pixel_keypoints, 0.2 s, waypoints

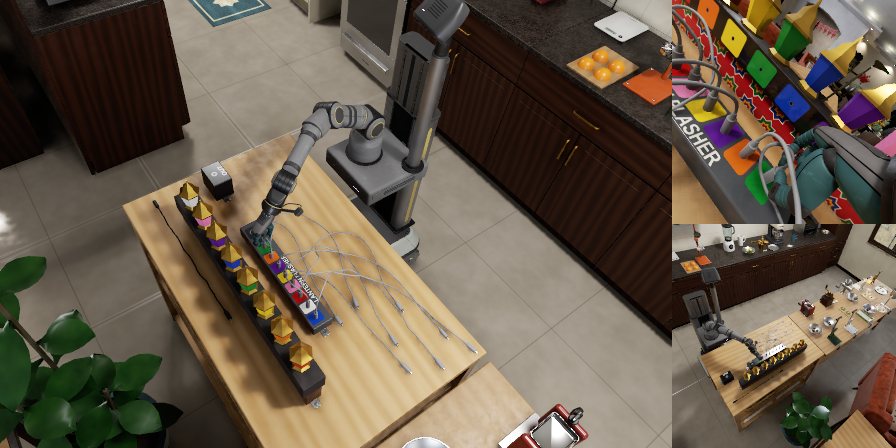R -230 59 1660, -4 66 75, -71 50 -48, 0, tips 14 30 90, 17 45 92, 6 38 52. Base. Camera 1444, 5 -60 -80

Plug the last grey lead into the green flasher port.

R424492506430526507423534504t502511495i501489494m500500500 B500500500
